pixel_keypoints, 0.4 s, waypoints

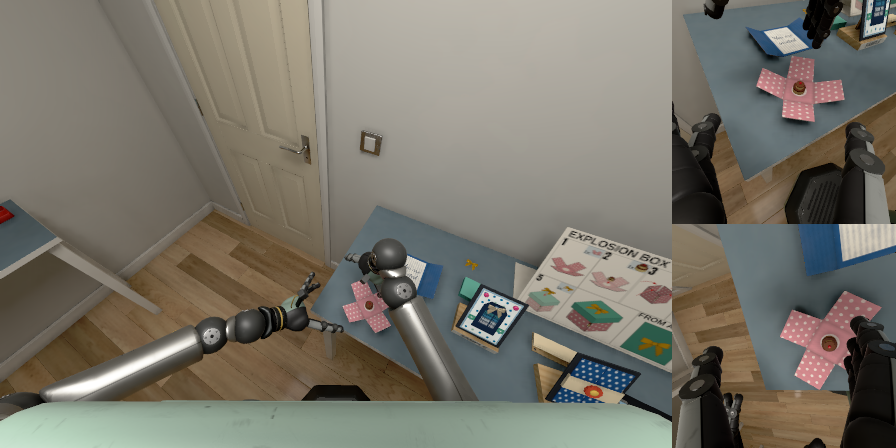R 95 155 739, -10 36 93, 75 64 -17, 126, tips 0 -75 145, 23 74 147, 0 74 147, -23 74 147. L -29 246 708, 76 2 64, 47 67 -58, 126, tips 0 76 145, 23 -103 129, 0 -74 147, -23 -102 129. Base. Head 0 50. Camera 797, 0 -64 -77

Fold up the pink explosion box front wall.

R543579544524575550549634482t500500500i500500500m500500500r500500500 L462652550508672534489605526t500500500i500500500m500500500r500500500 B500500500
